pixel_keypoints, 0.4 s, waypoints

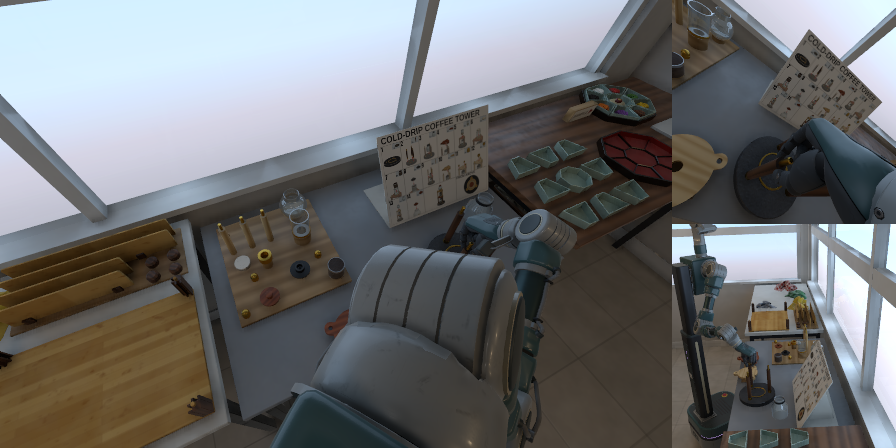R 335 60 753, 1 60 80, -32 -76 57, 7, tips 13 30 125, 18 58 126, 7 45 70, -10 42 62, -22 40 56. Base. Head -61 53. Camera 804, 0 -60 -80

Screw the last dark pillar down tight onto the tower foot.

R648490500634542497626525502t505496499i498506500m500500499l500500500 B500500500 E500500
